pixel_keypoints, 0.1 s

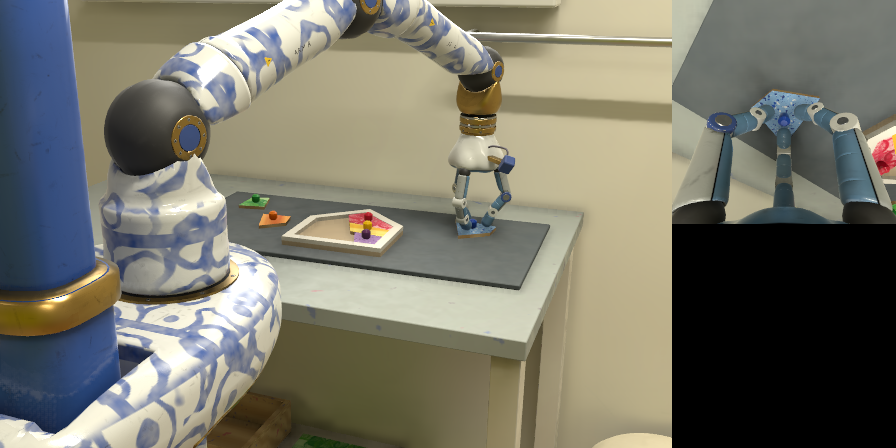R 233 -10 1394, 1 95 32, -99 -3 12, 27, tips 0 -21 147, 19 11 146, -18 10 147. Base. Camera 1240, -1 -95 -31

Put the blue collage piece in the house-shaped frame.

R639389501647492501624491500t500505500i497498500m505497500 B500500500
